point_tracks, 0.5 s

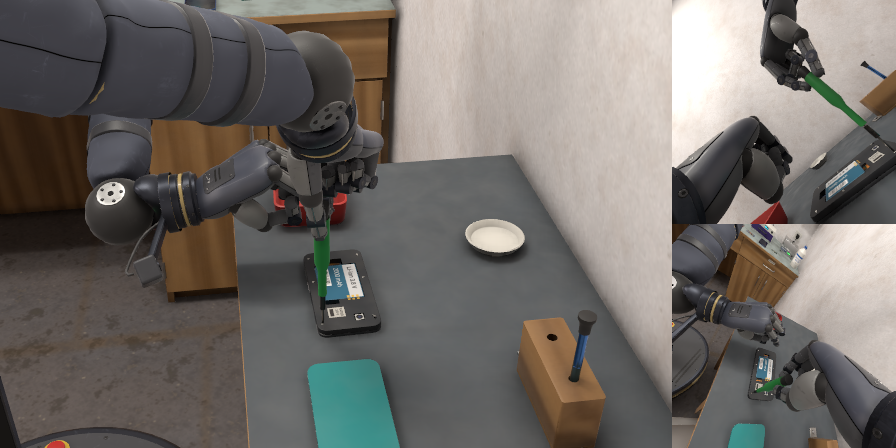R -14 -3 845, 2 83 56, 19 -56 81, 1, tips 15 37 124, 16 62 125, 7 45 63, -10 43 56, -22 42 51. L -16 -18 978, 85 29 44, -50 69 52, 0, tips 21 -44 81, 17 -48 124, 6 -44 74, -10 -40 66, -23 -38 60. Base. Camera 1489, -1 -83 -56
0: (316.3, 107.2, 0.777)
1: (318.1, 225.8, 0.836)
2: (322.5, 213.7, 0.853)
3: (0.015, 0.037, 0.124)
4: (0.016, 0.062, 0.125)
5: (0.007, 0.045, 0.063)
6: (-0.010, 0.043, 0.056)
7: (-0.022, 0.042, 0.051)
10: (223.3, 172.6, 0.925)
11: (316.6, 213.2, 0.983)
12: (325.5, 200.7, 0.972)
13: (0.021, -0.044, 0.081)
14: (0.017, -0.048, 0.124)
15: (0.006, -0.044, 0.074)
16: (-0.010, -0.040, 0.066)
17: (-0.023, -0.038, 0.060)
base: (0.000, 0.000, 0.000)

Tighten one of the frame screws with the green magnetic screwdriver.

0: (312.7, 110.5, 0.779)
1: (311.0, 227.4, 0.840)
2: (324.1, 218.0, 0.853)
3: (0.018, 0.056, 0.117)
4: (0.018, 0.044, 0.118)
6: (-0.010, 0.042, 0.056)
7: (-0.021, 0.041, 0.051)
10: (223.9, 172.9, 0.925)
11: (317.2, 213.5, 0.983)
12: (326.1, 201.0, 0.972)
14: (0.017, -0.048, 0.125)
15: (0.006, -0.044, 0.075)
